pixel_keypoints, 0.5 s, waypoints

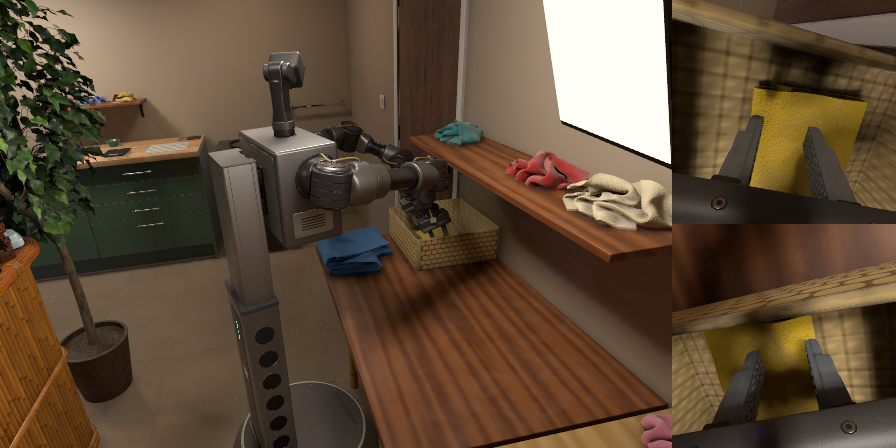R 399 69 1645, 40 85 35, -91 42 0, 37. L 360 -17 1851, 38 79 49, 90 -43 0, 36. Base. Camera 822, -6 -92 -40

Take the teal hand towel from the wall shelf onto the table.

R571447450591481457578494456 L552420469570450463558461467 B500500500
